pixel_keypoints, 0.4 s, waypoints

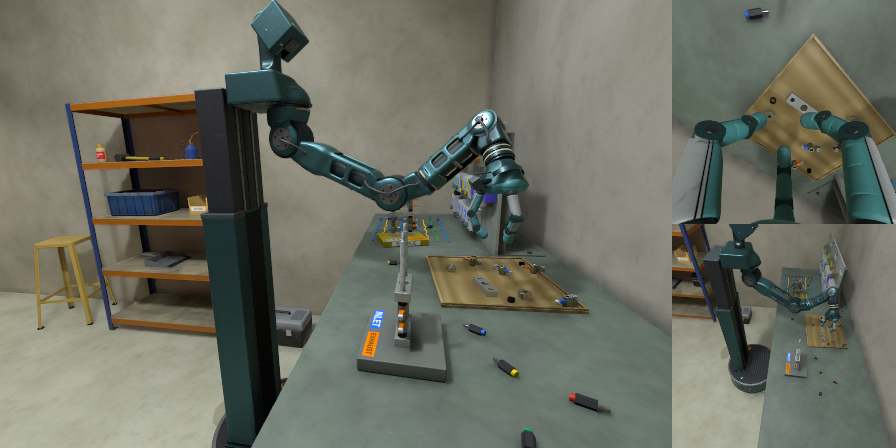R 364 20 708, 7 98 20, -4 -20 98, 46, tips 0 -32 152, 27 16 152, -27 16 152. Base. Camera 342, -3 -98 -20

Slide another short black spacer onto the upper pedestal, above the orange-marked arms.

R660481522668566518651551525t500500500i500500500m501500500 B500500500
